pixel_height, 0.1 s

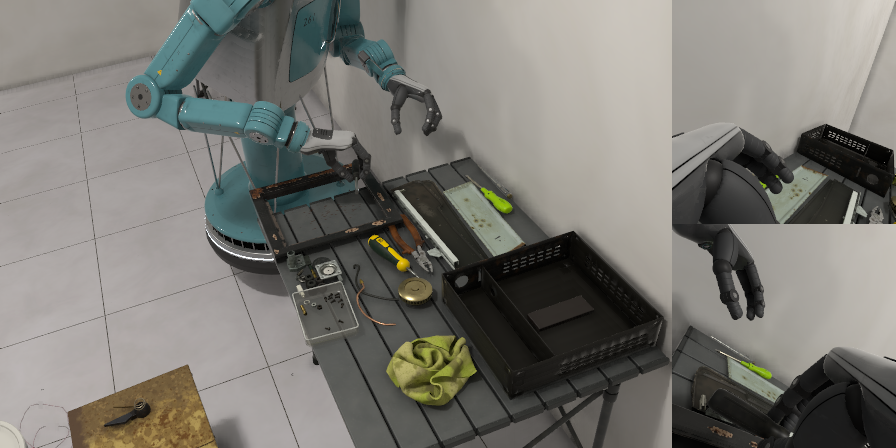R -35 801 1176, 40 91 -4, 91 -40 -9, 14, tips 15 28 125, 21 56 126, 4 58 125. L 90 764 1277, -17 53 -83, -96 12 27, 46, tips 15 -16 124, 21 -77 125, 4 -77 125. Camera 906, -6 62 78, 100 10 0

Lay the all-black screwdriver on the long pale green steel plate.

R375167110501514487486t502516496i500490496m500495498 L411127142500500500501t500500500i500500500m500500500
